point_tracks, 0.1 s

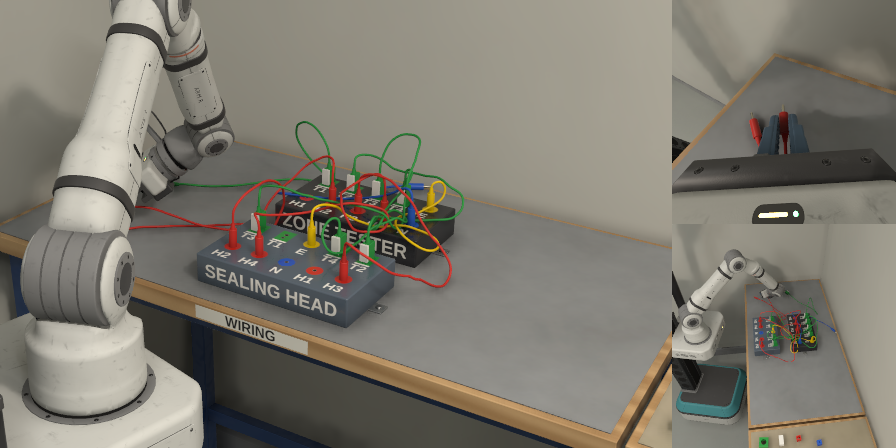R -393 -34 1820, -81 54 20, -6 -43 90, 11. Base. Camera 805, 2 -90 -43
0: (159.9, 164.3, 1.795)
1: (103.8, 207.0, 1.806)
2: (106.3, 199.5, 1.834)
base: (0.000, 0.000, 0.000)

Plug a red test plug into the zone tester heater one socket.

0: (170.0, 146.1, 1.782)
1: (120.8, 194.8, 1.803)
2: (122.3, 190.1, 1.821)
